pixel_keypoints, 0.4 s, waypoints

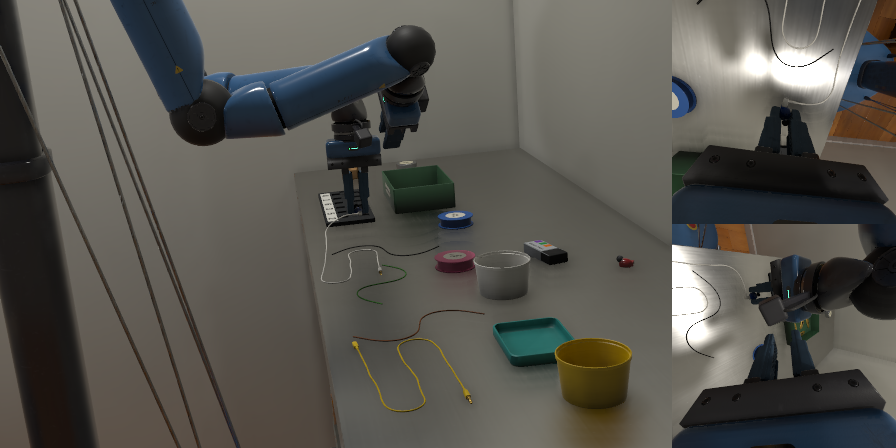R 91 -152 1600, -8 47 88, -18 -87 45, 22. L 39 -32 1699, 9 98 20, -100 9 -1, 14. Base. Camera 473, -10 -96 -26

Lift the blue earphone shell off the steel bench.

R560326524552400523547370522 L523352529522450510533450511 B501500500
